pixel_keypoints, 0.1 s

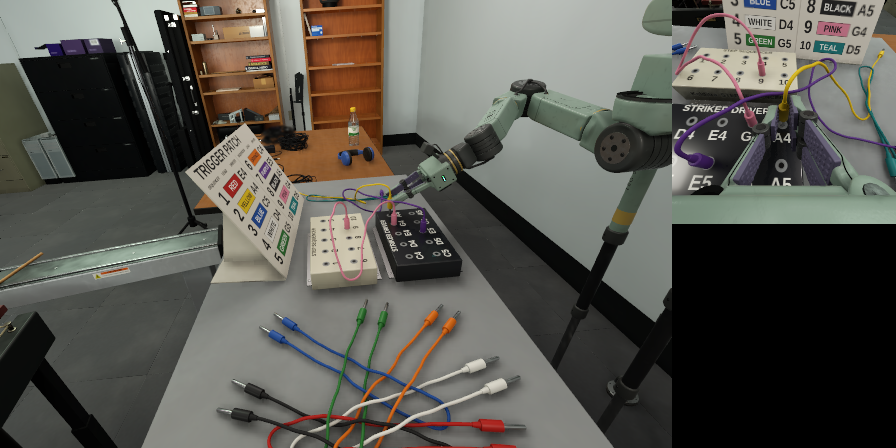R 158 -69 820, -82 53 23, -9 -52 85, 13. Base. Camera 447, -6 -87 -49

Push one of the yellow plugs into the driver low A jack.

R596418496559465510557459497 B500500500
